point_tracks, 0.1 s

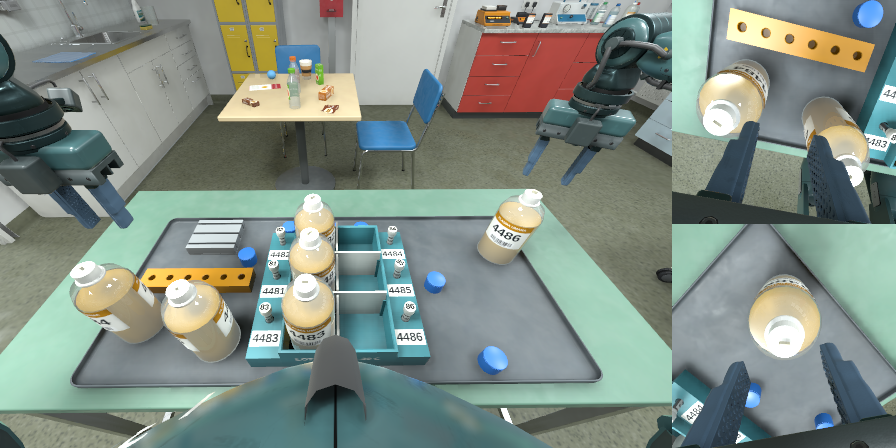R 406 -97 502, 0 71 70, 87 35 -35, 54. L -327 -8 372, 0 71 71, 100 -1 1, 38. Base. Head 0 45. Camera 531, 0 -71 -71
0: (589.5, 109.0, 0.417)
1: (524.8, 167.3, 0.515)
2: (569.4, 178.2, 0.489)
10: (36.6, 138.1, 0.287)
11: (125.1, 217.1, 0.372)
12: (84.2, 217.4, 0.371)
base: (0.000, 0.000, 0.000)
head: (-0.001, 0.785)

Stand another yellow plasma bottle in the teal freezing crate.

0: (586.9, 112.8, 0.422)
1: (523.3, 169.9, 0.519)
2: (567.4, 180.8, 0.493)
10: (36.6, 138.1, 0.287)
11: (125.2, 217.1, 0.372)
12: (84.2, 217.4, 0.372)
